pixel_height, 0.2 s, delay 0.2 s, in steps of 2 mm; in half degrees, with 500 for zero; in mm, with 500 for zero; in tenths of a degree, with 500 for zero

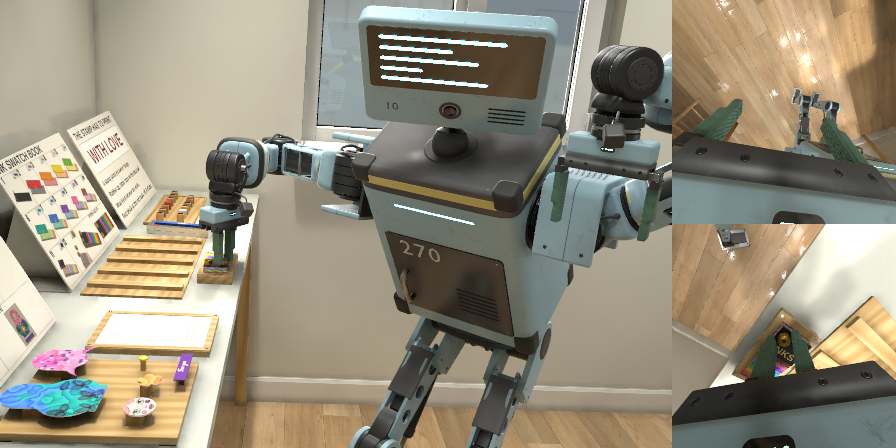R -219 521 1467, 0 100 -1, -58 -1 -81, 22. L 390 243 934, 0 100 0, -80 0 60, 110. Base. Camera 1378, 2 28 96, 100 -7 0

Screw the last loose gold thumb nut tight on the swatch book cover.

R223256428500391500500 L598221568 B500500500
